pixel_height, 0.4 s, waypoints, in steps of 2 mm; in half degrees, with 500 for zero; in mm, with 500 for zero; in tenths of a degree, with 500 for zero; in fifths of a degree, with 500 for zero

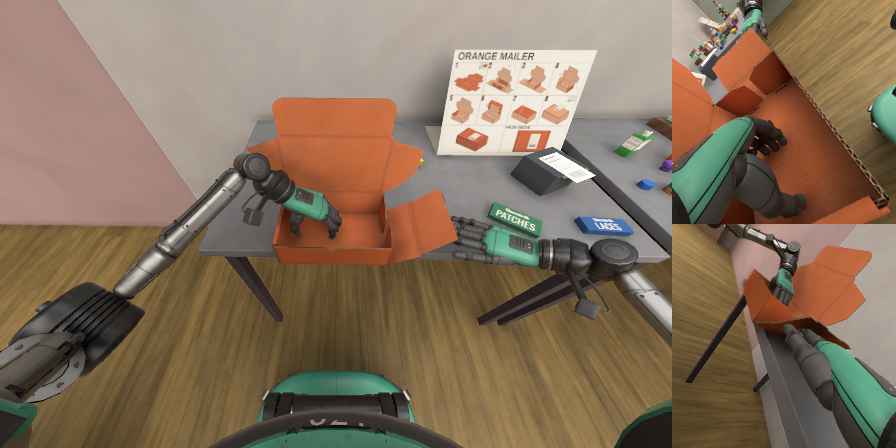R 295 468 255, -39 90 21, -80 -44 41, 29, tips 55 104 74, 27 143 97, 4 153 103, -17 143 100, -40 123 85. L -53 458 327, 0 100 1, -100 0 2, 68, tips 15 -5 124, 21 -88 125, 4 -87 125, -13 -88 122, -27 -91 109. Base. Head 0 43. Camera 1255, 0 79 61, 100 0 0

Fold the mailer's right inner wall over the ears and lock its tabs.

R452238414497466492501t500500500i500501499m501500499r500502498l500500500 L314235393499500501498t500497501i500501500m500500500r500500500l500500500 B500500500
